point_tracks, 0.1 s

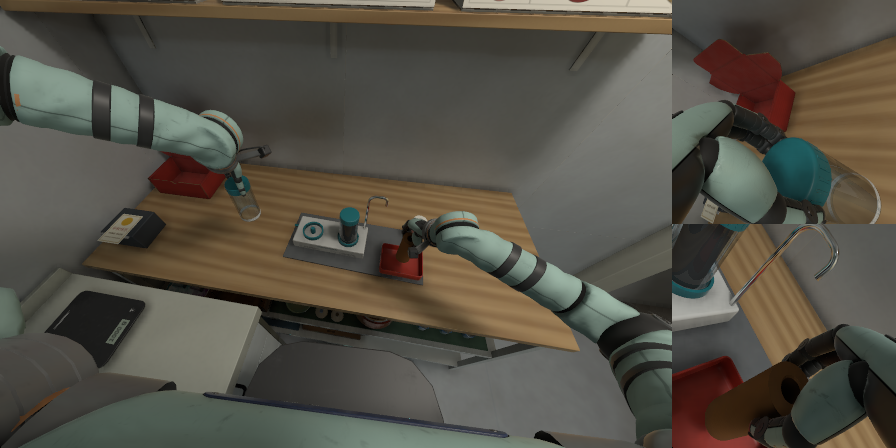R 208 52 632, 1 61 79, -17 -78 60, 36, tips 13 16 104, 18 65 105, 3 63 105. L -247 -100 565, 1 61 79, 58 64 -50, 49, tips 12 -8 105, 18 -69 105, 3 -70 105. Base. Head 6 50. Camera 668, 0 -61 -79
0: (421.2, 214.3, 0.537)
1: (412.4, 250.0, 0.615)
2: (405.1, 233.6, 0.649)
3: (0.013, 0.016, 0.104)
4: (0.018, 0.065, 0.105)
5: (0.003, 0.063, 0.105)
10: (216.9, 140.5, 0.470)
11: (242.1, 191.4, 0.547)
12: (232.3, 176.1, 0.582)
13: (0.012, -0.008, 0.105)
14: (0.018, -0.069, 0.105)
15: (0.003, -0.070, 0.105)
base: (0.000, 0.000, 0.000)
head: (0.104, 0.873)

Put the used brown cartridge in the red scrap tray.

0: (419.4, 218.4, 0.548)
1: (410.1, 250.7, 0.630)
2: (404.9, 238.8, 0.655)
3: (0.014, 0.035, 0.099)
4: (0.017, 0.051, 0.102)
5: (0.003, 0.056, 0.103)
10: (216.8, 140.3, 0.470)
11: (241.0, 189.6, 0.551)
12: (233.2, 177.6, 0.578)
13: (0.016, -0.044, 0.096)
14: (0.017, -0.046, 0.100)
15: (0.004, -0.058, 0.102)
